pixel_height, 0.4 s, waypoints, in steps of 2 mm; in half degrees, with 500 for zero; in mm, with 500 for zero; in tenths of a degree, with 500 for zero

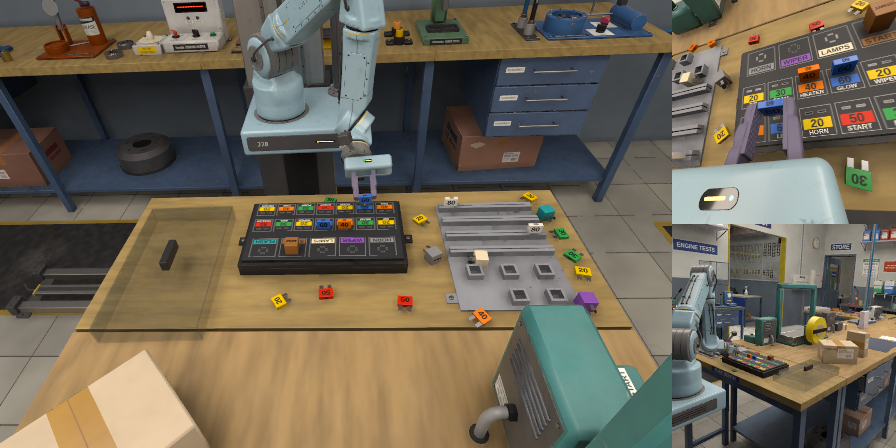R 25 546 717, 2 39 -92, -100 6 1, 26. Base. Camera 1485, -3 66 75, 100 5 0

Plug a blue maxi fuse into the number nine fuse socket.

R358196465495501507490 B500500500
